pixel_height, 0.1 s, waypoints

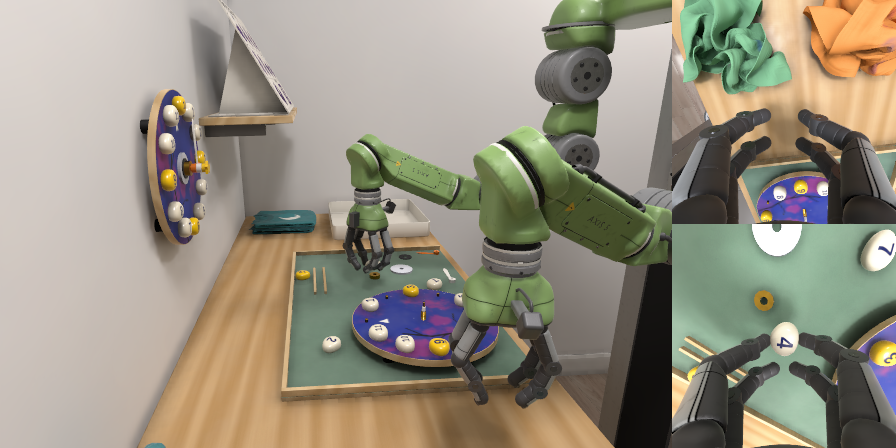R 64 396 979, -1 100 0, 70 1 -71, 28, tips 18 -21 146, 18 23 146, -18 13 144, -18 -13 144. L 184 340 457, 0 100 0, -99 0 12, 29, tips 19 23 147, 18 -23 146, -18 -23 146, -18 22 146. Base. Camera 463, -1 29 96, 100 2 0

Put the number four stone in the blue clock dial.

R386266074499589500486t500506498i500491497m500500500r500500500 L497383123500501500499t500499500i500501500m500501500r500500500 B499500500
